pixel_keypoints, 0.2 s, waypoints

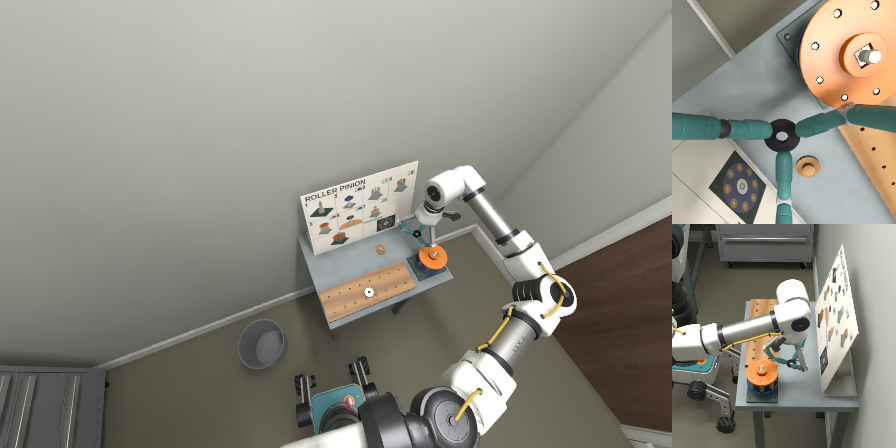R 298 49 949, 0 51 86, -68 63 -37, 24, tips 0 -18 166, 16 9 167, -16 9 167. Base. Camera 1724, 0 -52 -86

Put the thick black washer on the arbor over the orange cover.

R601506452592527455587535460t500503498i495498498m504498498 B500500500
